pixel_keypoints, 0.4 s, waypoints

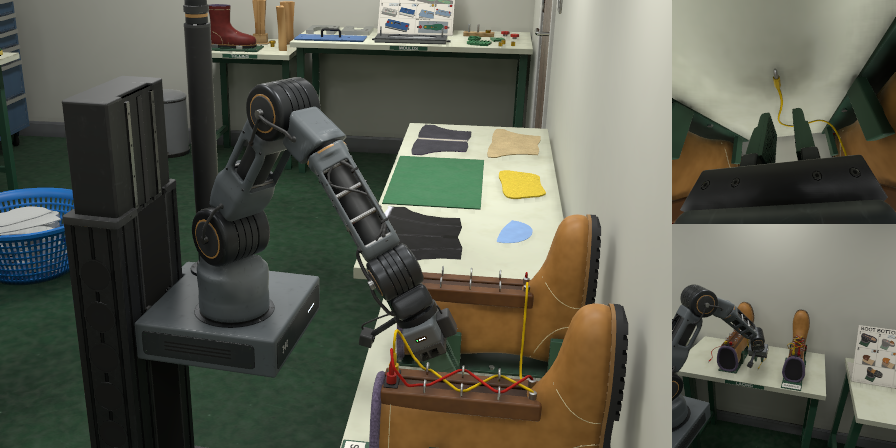R 178 236 1433, 45 85 26, 13 -35 93, 23. Base. Camera 799, 0 -93 -36

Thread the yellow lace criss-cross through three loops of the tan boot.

R572656512606754510607735507 B500500500
